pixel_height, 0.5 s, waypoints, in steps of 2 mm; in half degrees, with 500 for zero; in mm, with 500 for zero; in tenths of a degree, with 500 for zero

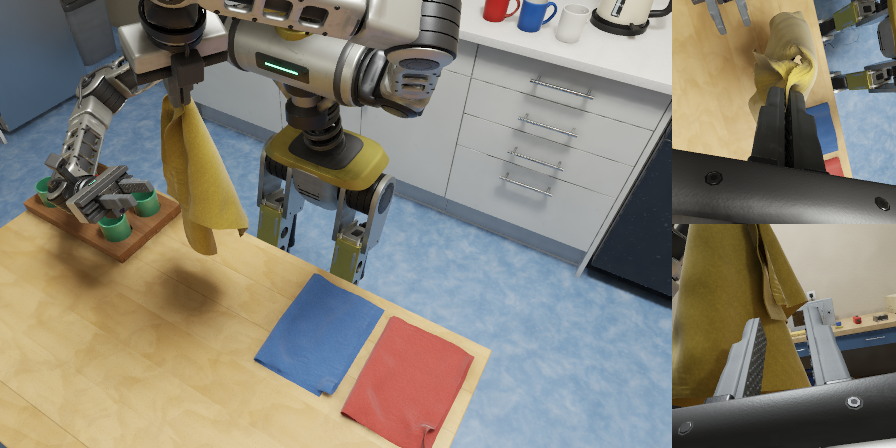R -326 591 632, 82 -40 -40, -44 -1 -90, 29. L -204 379 595, -22 91 34, 85 0 53, 2. Base. Camera 1691, 1 72 69, 100 -1 0

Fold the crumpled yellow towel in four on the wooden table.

R145172567487509474500 L169054685499500499498 B500500500
